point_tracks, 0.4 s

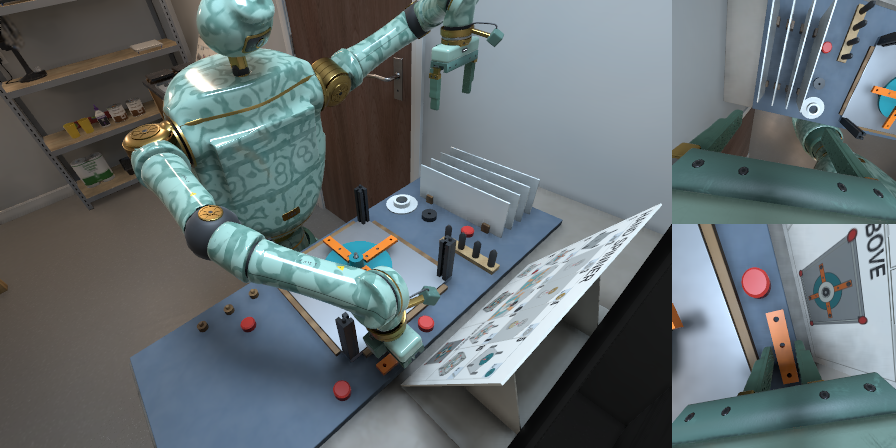R 117 244 650, 27 66 70, 58 47 -67, 30. L 282 -313 836, 13 75 65, -78 48 -40, 110. Base. Camera 1452, -13 -75 -65
0: (386.2, 322.8, 0.566)
1: (387.9, 342.4, 0.666)
2: (406.4, 361.4, 0.633)
10: (455.0, 41.2, 0.758)
11: (432.7, 104.1, 0.810)
12: (466.8, 86.3, 0.862)
base: (0.000, 0.000, 0.000)

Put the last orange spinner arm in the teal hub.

0: (386.5, 322.7, 0.565)
1: (393.4, 347.9, 0.656)
2: (400.9, 355.5, 0.642)
